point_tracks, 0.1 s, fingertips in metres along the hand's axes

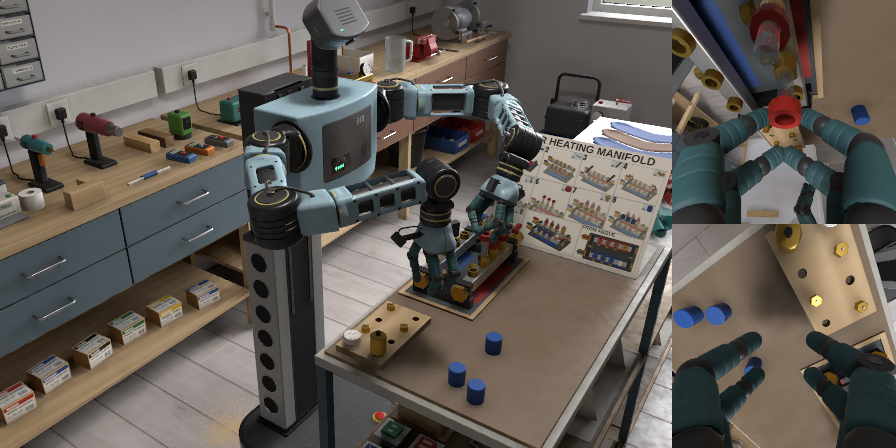R 192 113 1330, 2 89 46, -40 -41 82, 37, tips 19 -27 131, 19 27 131, -19 26 131, -19 -26 131. L 336 18 1531, -39 91 12, 62 36 -70, 21, tips 19 19 130, 19 -18 130, -19 -5 126, -19 6 126. Base. Camera 889, -2 -89 -46
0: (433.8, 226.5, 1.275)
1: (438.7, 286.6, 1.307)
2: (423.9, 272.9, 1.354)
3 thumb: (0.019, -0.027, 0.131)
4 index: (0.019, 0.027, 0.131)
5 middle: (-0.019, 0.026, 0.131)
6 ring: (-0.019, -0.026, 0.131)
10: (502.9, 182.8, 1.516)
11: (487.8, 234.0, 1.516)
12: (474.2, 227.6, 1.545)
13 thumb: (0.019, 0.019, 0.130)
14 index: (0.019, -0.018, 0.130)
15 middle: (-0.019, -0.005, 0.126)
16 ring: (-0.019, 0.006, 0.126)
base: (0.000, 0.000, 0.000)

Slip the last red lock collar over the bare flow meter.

0: (433.7, 226.5, 1.275)
1: (438.6, 286.7, 1.307)
2: (423.8, 272.8, 1.354)
4 index: (0.019, 0.027, 0.132)
5 middle: (-0.019, 0.027, 0.131)
6 ring: (-0.019, -0.027, 0.131)
10: (503.0, 183.6, 1.516)
11: (485.5, 233.7, 1.522)
12: (476.8, 229.5, 1.540)
13 thumb: (0.019, 0.002, 0.123)
14 index: (0.019, 0.009, 0.117)
15 middle: (-0.019, 0.007, 0.119)
16 ring: (-0.019, -0.006, 0.119)
